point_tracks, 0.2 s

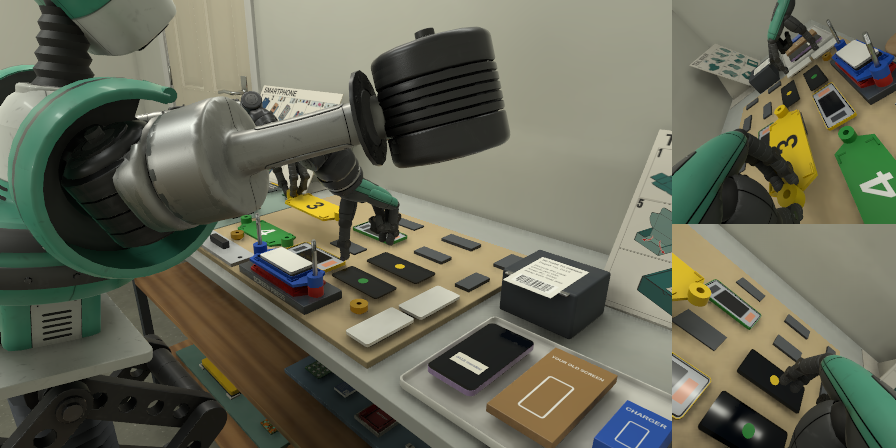R 52 35 848, 3 93 37, 77 -26 59, 81, tips 15 -1 125, 24 95 126, 6 95 126, -10 40 66, -22 39 59. L -102 -78 1138, 16 95 26, -72 -6 69, 17, tips 15 -29 125, 24 -60 126, 6 -62 125, -10 -43 56, -21 -40 52. Base. Camera 437, -3 -93 -37
0: (364.5, 175.6, 0.805)
1: (343.1, 251.8, 0.819)
2: (386.2, 235.1, 0.878)
3: (0.015, -0.001, 0.125)
4: (0.024, 0.095, 0.126)
5: (0.006, 0.095, 0.126)
6: (-0.010, 0.040, 0.066)
7: (-0.022, 0.039, 0.059)
10: (280.9, 136.8, 1.108)
11: (285.5, 188.7, 1.151)
12: (296.1, 189.0, 1.126)
13: (0.015, -0.029, 0.125)
14: (0.024, -0.060, 0.126)
15: (0.006, -0.062, 0.125)
16: (-0.010, -0.043, 0.056)
17: (-0.021, -0.040, 0.052)
base: (0.000, 0.000, 0.000)

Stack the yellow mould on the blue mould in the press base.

0: (391.9, 178.2, 0.800)
1: (371.2, 255.0, 0.815)
2: (412.5, 237.4, 0.873)
5: (0.006, 0.095, 0.125)
7: (-0.021, 0.039, 0.059)
10: (274.2, 133.4, 1.057)
11: (281.4, 188.0, 1.094)
12: (287.9, 188.1, 1.079)
13: (0.017, -0.047, 0.119)
14: (0.022, -0.050, 0.123)
15: (0.005, -0.053, 0.121)
16: (-0.011, -0.043, 0.055)
17: (-0.021, -0.040, 0.053)
